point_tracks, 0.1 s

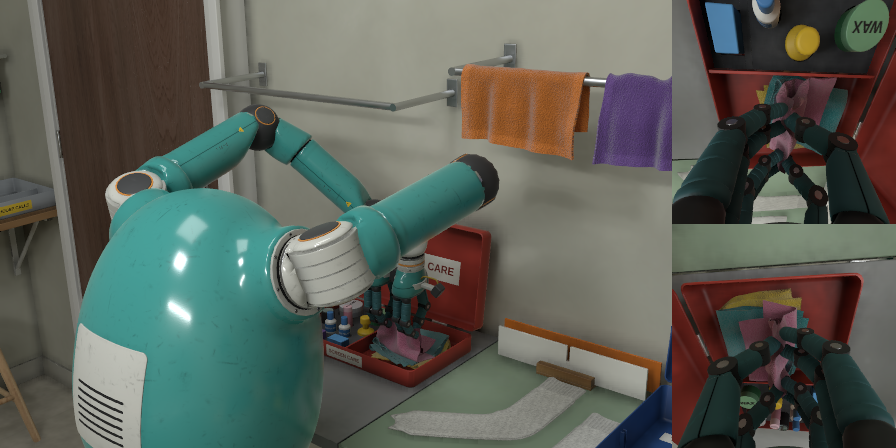R 159 221 1792, 6 92 39, -67 33 -67, 0, tips 0 -13 145, 12 3 145, -12 1 147. L 106 204 1842, 12 93 34, 67 -33 67, 0, tips 0 9 144, 12 -4 145, -12 -4 146. Base. Camera 846, -4 -95 -31
0: (409.6, 277.5, 1.745)
1: (414.0, 327.0, 1.799)
2: (408.1, 330.9, 1.786)
3: (0.000, -0.013, 0.145)
4: (0.012, 0.003, 0.145)
5: (-0.012, 0.001, 0.147)
10: (379.0, 266.8, 1.801)
11: (387.4, 316.2, 1.849)
12: (381.5, 320.0, 1.835)
13: (0.000, 0.009, 0.144)
14: (0.012, -0.004, 0.145)
15: (-0.012, -0.004, 0.146)
base: (0.000, 0.000, 0.000)

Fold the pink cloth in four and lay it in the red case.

0: (407.0, 282.8, 1.742)
1: (410.8, 332.7, 1.795)
2: (404.9, 336.5, 1.781)
3: (0.000, 0.010, 0.134)
4: (0.012, -0.011, 0.137)
5: (-0.012, -0.017, 0.137)
10: (376.1, 271.9, 1.799)
11: (384.3, 321.8, 1.844)
12: (378.4, 325.4, 1.831)
13: (0.000, -0.010, 0.134)
14: (0.012, 0.009, 0.139)
15: (-0.012, 0.011, 0.137)
